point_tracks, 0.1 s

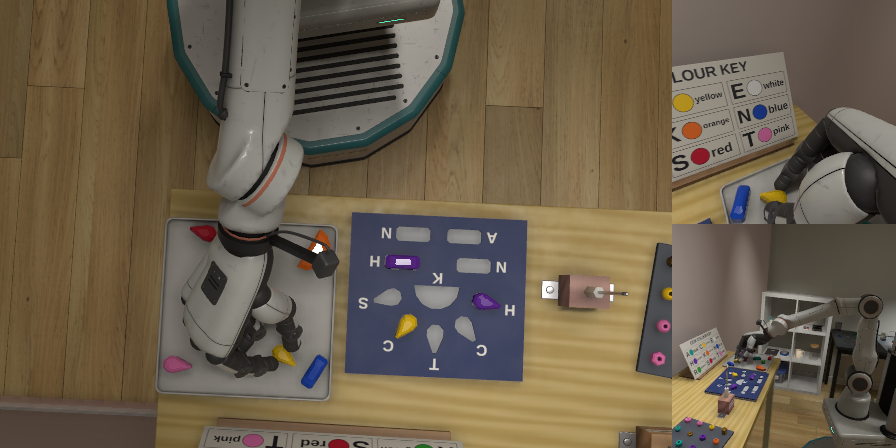R -74 161 971, 37 46 81, -74 67 -5, 4, tips 22 47 177, 22 84 178, 9 62 93, -14 58 82, -30 59 74. Base. Camera 1011, 0 -7 -100
0: (230.6, 316.1, 0.874)
1: (283.2, 344.5, 0.971)
2: (268.9, 357.6, 0.970)
3: (0.022, 0.047, 0.177)
4: (0.022, 0.084, 0.178)
5: (0.009, 0.062, 0.093)
6: (-0.014, 0.058, 0.082)
7: (-0.030, 0.059, 0.074)
base: (0.000, 0.000, 0.000)

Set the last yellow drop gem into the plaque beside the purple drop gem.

0: (229.9, 316.5, 0.860)
1: (282.1, 346.4, 0.957)
2: (270.2, 357.4, 0.956)
3: (0.023, 0.059, 0.174)
4: (0.024, 0.073, 0.175)
5: (0.009, 0.063, 0.090)
6: (-0.015, 0.060, 0.080)
7: (-0.030, 0.059, 0.073)
